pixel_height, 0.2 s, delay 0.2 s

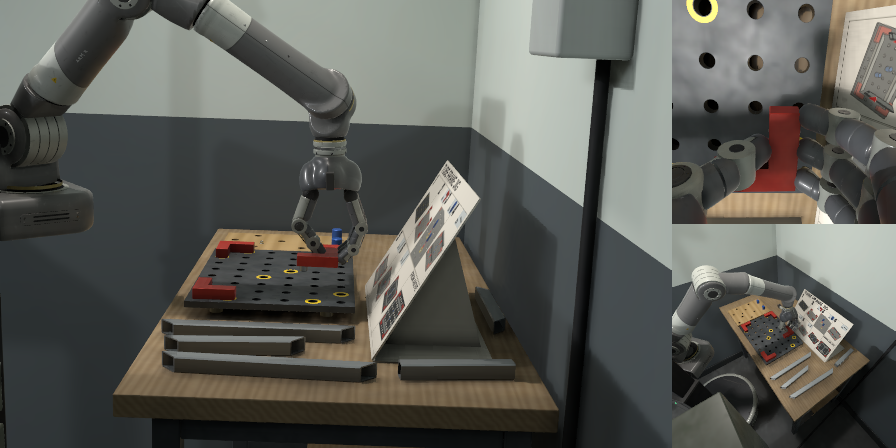R 6 389 1627, 5 100 -1, 100 -5 -1, 19, tips 0 -22 175, 30 20 177, 0 20 177, -30 20 177. Base. Camera 483, 1 21 98, 100 -4 0

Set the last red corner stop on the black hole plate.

R341269069500500500485t500525489i500486495m500487495r500487495 B500500500
